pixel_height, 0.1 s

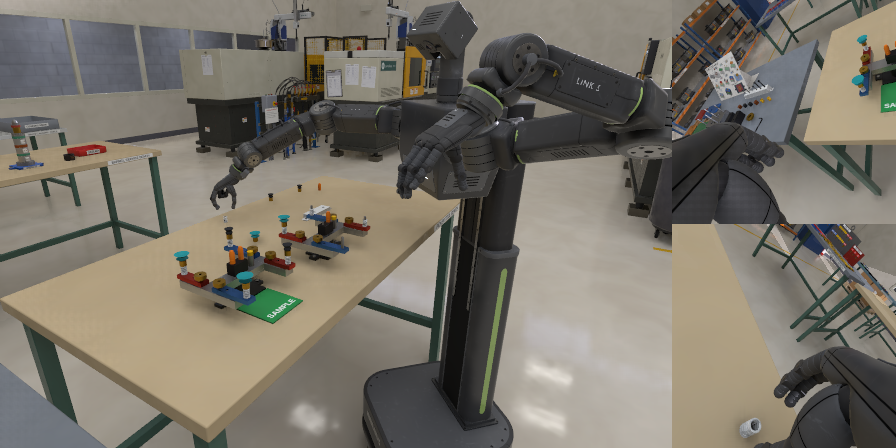R -390 461 1383, 0 100 0, -100 0 -5, 41, tips 13 12 105, 20 65 106, 5 66 106, -9 34 56, -18 33 50. L 147 171 604, 0 100 0, 97 0 24, 81, tips 13 10 103, 18 -89 104, 3 -89 105, -11 -90 102, -24 -88 86. Base. Camera 521, 0 36 93, 100 0 0

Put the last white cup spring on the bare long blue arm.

R224205060500500501501t500499500i500500500m500500500r500500500l500500500 L432186350500500500500 B500500500
